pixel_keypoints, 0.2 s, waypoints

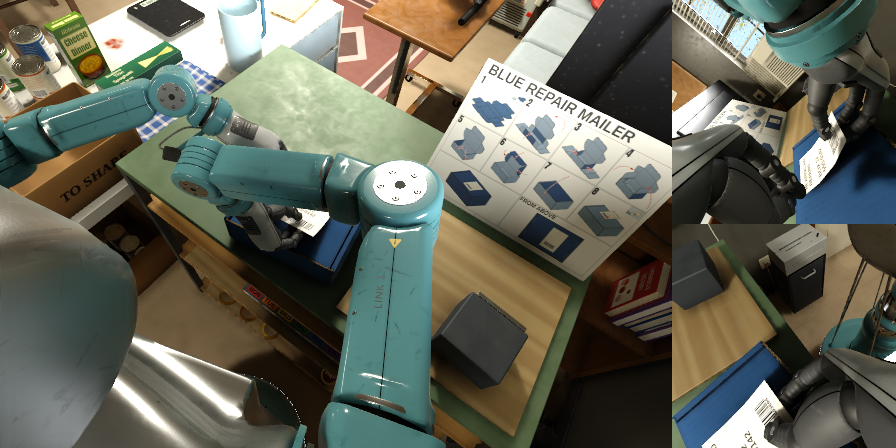R -73 -5 696, 49 -16 85, 2 98 17, 3, tips 16 39 123, 21 62 124, 1 53 124. L -116 -96 716, 20 46 87, -96 -9 27, 0, tips 14 -46 117, 25 -50 126, 4 -47 124. Base. Camera 720, 9 -50 -86

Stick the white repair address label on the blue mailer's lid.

R417514500459485500461507501t500500500i500500500m500500500 L431371518450436509459437507t494505502i501500500m500498501 B500500500
